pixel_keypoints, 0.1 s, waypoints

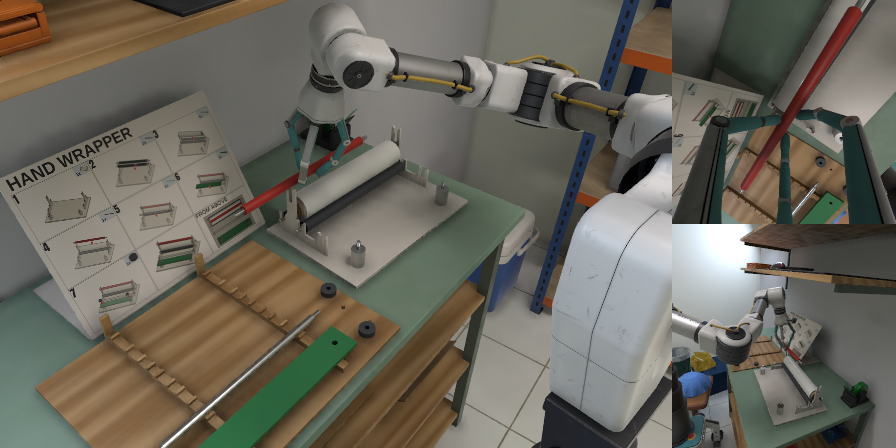R -56 -100 1112, -20 65 73, 72 61 -34, 29, tips 0 -11 195, 21 14 199, -21 14 200. Base. Camera 1616, 1 -79 -62

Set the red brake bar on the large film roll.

R510315561493381553506395557t500510496i494492498m505492498
